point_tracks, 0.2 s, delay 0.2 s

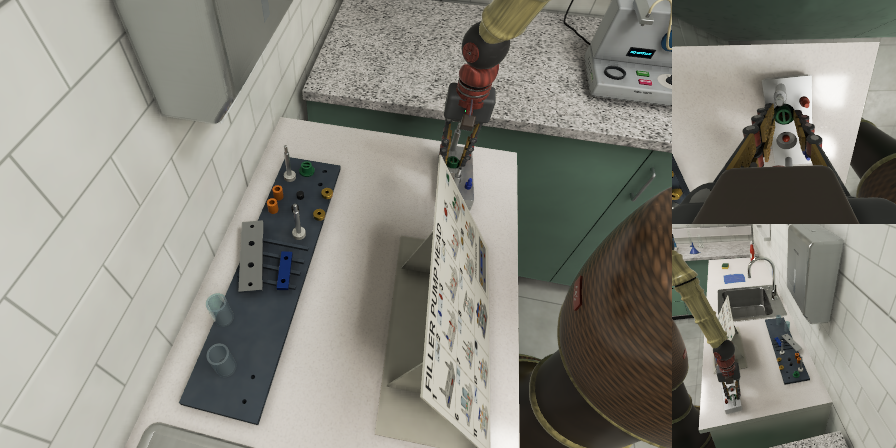R 272 -155 1004, 2 60 80, 98 16 -14, 31. Base. Camera 779, -1 -59 -81
0: (465.0, 113.9, 0.907)
1: (442.2, 153.9, 1.007)
2: (464.7, 156.9, 1.000)
base: (0.000, 0.000, 0.000)

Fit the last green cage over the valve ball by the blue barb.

0: (465.8, 110.0, 0.899)
1: (442.3, 150.7, 0.999)
2: (465.5, 154.0, 0.992)
